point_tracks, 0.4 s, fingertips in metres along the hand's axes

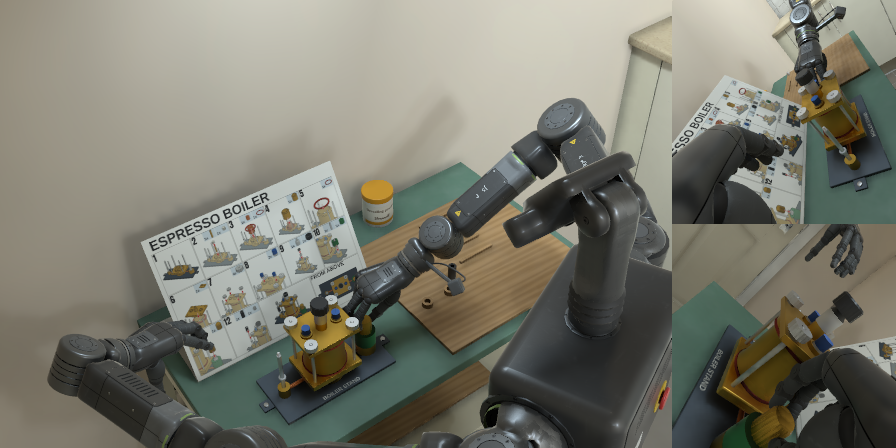R 57 188 1587, -31 73 61, -84 9 -53, 18, tips 11 32 123, 25 65 125, 6 64 124, -10 42 57, -21 41 52. L -256 245 1364, 24 57 79, -60 73 -34, 96, tips 15 12 123, 21 -106 124, 4 -106 125, -13 -107 122, -28 -104 102. Base. Camera 1281, -6 -75 -66
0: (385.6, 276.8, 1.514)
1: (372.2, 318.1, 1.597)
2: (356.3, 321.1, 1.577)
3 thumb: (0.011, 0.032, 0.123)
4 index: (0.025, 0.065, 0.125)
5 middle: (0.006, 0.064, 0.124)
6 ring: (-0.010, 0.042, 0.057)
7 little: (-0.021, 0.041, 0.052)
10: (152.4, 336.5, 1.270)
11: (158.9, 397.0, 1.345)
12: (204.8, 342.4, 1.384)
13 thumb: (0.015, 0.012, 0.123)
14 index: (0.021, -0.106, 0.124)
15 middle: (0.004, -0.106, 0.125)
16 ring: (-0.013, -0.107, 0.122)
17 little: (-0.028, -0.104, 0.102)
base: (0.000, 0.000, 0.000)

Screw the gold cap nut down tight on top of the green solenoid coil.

0: (385.7, 280.3, 1.505)
1: (369.3, 320.0, 1.588)
2: (358.9, 320.5, 1.579)
3 thumb: (0.023, 0.067, 0.106)
4 index: (0.021, 0.045, 0.117)
5 middle: (0.005, 0.050, 0.117)
6 ring: (-0.010, 0.042, 0.056)
7 little: (-0.021, 0.041, 0.051)
10: (152.1, 337.1, 1.269)
11: (158.7, 397.5, 1.344)
12: (204.5, 342.9, 1.384)
